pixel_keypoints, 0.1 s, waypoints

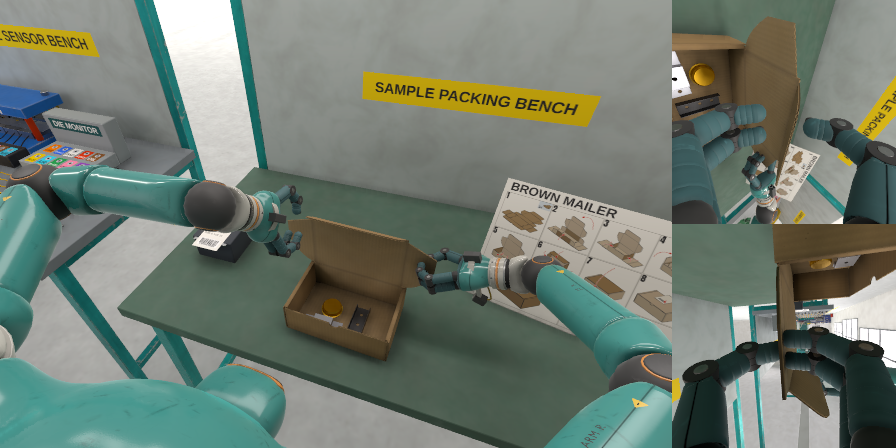R 181 94 792, -81 0 59, -49 57 -67, 0, tips 0 -9 129, 12 6 130, -12 6 130. L -78 -1 736, 44 11 89, 14 -99 5, 32, tips 0 26 129, 12 -23 131, -12 -23 131. Base. Camera 752, -1 -76 -65

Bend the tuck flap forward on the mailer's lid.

R639570499584558503580569497t500513489i500489493m500488491 L394476539442480521440513512t500499500i500500500m500500500 B500500500
